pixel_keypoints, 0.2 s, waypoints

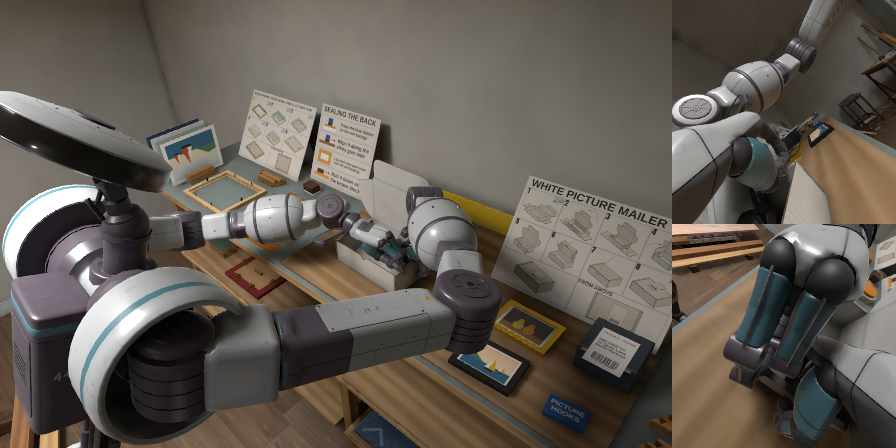R 229 152 1363, 38 89 26, -60 3 80, 3, tips 24 39 133, 27 70 133, 8 55 82. L 171 121 1299, 63 77 15, -49 23 84, 0, tips 25 -70 143, 31 -81 151, 7 -46 88. Base. Camera 938, -9 -82 -57

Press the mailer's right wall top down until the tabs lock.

R564525503580579505576579500t500503499i500500500m500500500 L536523505559573509565571503t503531509i496494499m501492505 B500500500
